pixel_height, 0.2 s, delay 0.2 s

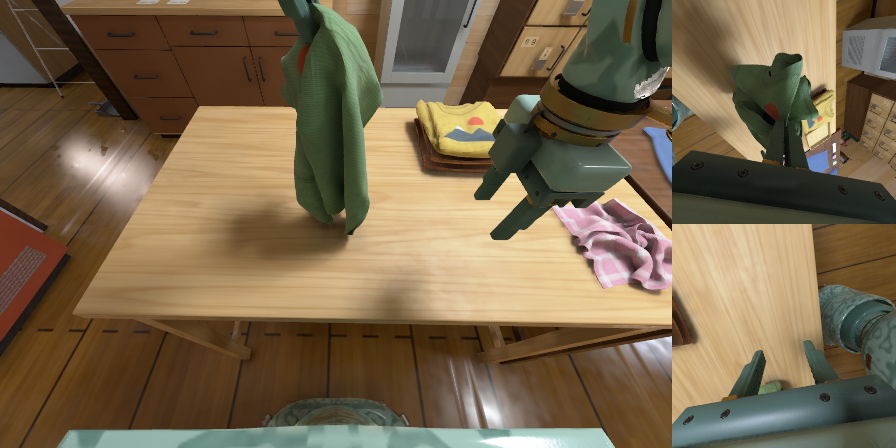R 203 248 194, -2 100 -1, 0 -1 -100, 54. L -26 88 313, 35 88 32, 50 -46 73, 4. Base. Head 0 55. Camera 410, 0 82 57, 100 0 0

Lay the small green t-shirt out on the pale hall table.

R494210162 L310021322500500500499 B500592500
